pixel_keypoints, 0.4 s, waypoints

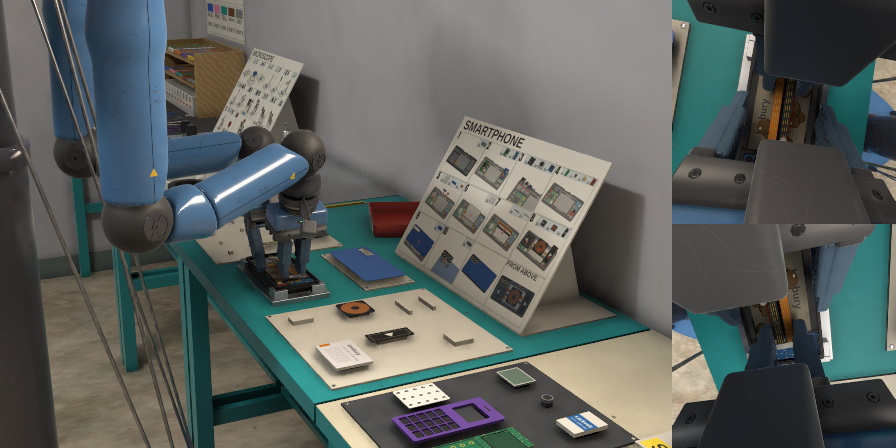R -77 75 1534, -10 85 51, 91 -12 39, 21. L -95 66 1567, 24 94 -25, -91 13 -39, 70. Base. Camera 585, 0 -95 -31

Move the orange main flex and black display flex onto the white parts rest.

R463474501447565501466561500 L433468501421568501470556503 B500500500
